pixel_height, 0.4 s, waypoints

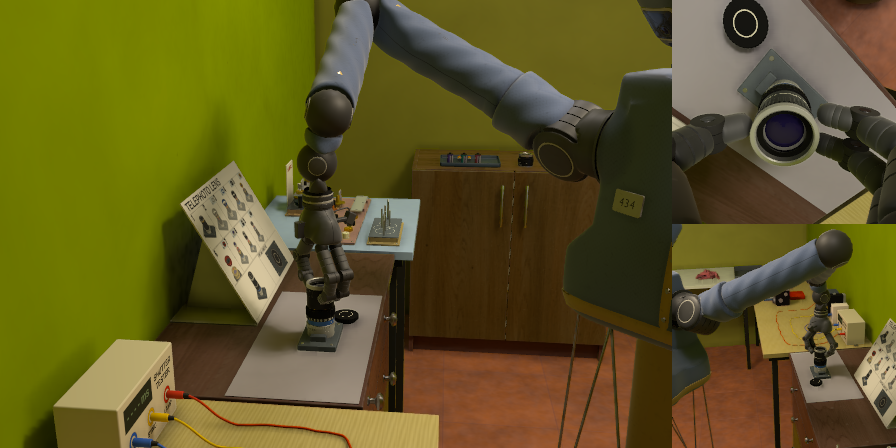R -38 569 1419, 1 100 0, 51 0 -86, 55, tips 0 -39 164, 15 38 166, -15 39 166. Base. Camera 670, 0 29 96, 100 1 0

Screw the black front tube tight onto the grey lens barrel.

R319291102500410500501t500500500i500500500m500499500 B500500500
